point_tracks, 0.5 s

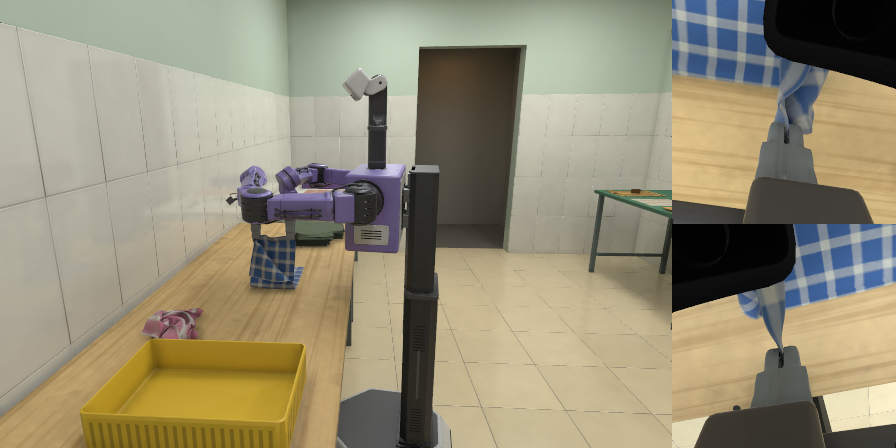R -166 44 1575, 1 97 24, 12 -24 96, 2. L -294 41 1589, 1 97 24, -11 24 -96, 2. Base. Camera 616, -1 -97 -24
0: (288.2, 202.7, 1.547)
1: (288.9, 235.8, 1.565)
2: (290.2, 234.2, 1.586)
10: (253.6, 202.0, 1.560)
11: (254.4, 234.8, 1.579)
12: (256.2, 233.2, 1.600)
base: (0.000, 0.000, 0.000)

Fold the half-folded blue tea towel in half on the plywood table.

0: (285.5, 204.7, 1.511)
1: (286.3, 238.6, 1.529)
2: (287.1, 236.8, 1.551)
10: (249.2, 204.7, 1.512)
11: (250.3, 238.4, 1.531)
12: (251.5, 236.8, 1.551)
base: (0.000, 0.000, -0.085)
